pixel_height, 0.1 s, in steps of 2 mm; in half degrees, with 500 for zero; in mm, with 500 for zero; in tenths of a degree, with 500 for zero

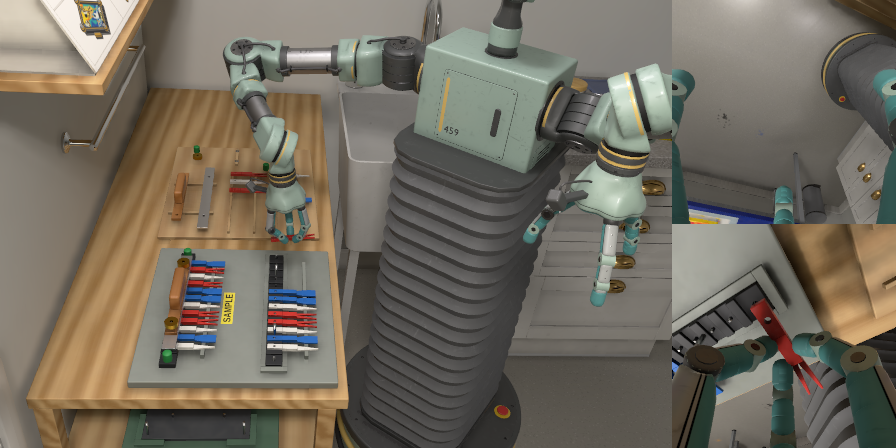R -41 929 1280, 14 99 1, 83 -12 55, 14, tips 0 -15 146, 15 8 147, -12 6 146. L 390 558 755, 0 100 0, -81 0 59, 142, tips 0 82 147, 71 -41 147, -71 -41 147. Base. Camera 1818, 4 57 82, 100 -7 0

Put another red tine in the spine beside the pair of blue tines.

R289252447500501497487t500503499i493495497m505500498 L585257630500500500500
